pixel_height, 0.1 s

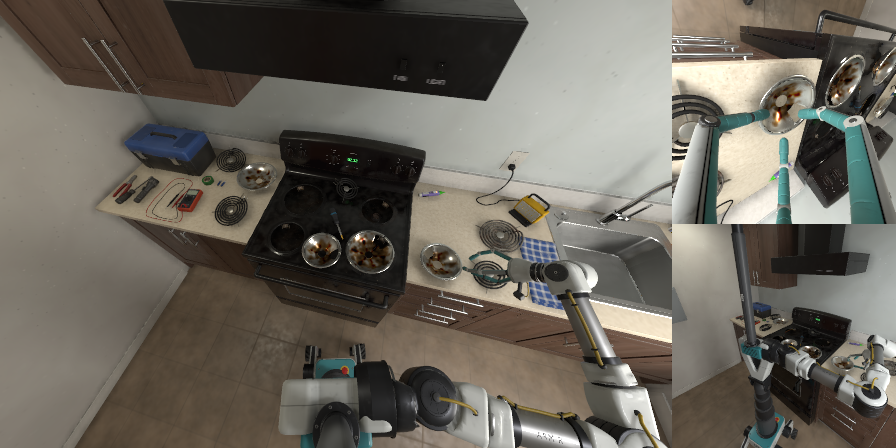R 523 826 351, -45 79 43, -56 -62 55, 50, tips 0 -32 200, 27 15 199, -27 15 199. Base. Head -1 56. Camera 957, -1 83 56, 100 1 0

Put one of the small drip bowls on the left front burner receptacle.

R465270101500510499500i500500500m501500500 B500500500 E500500
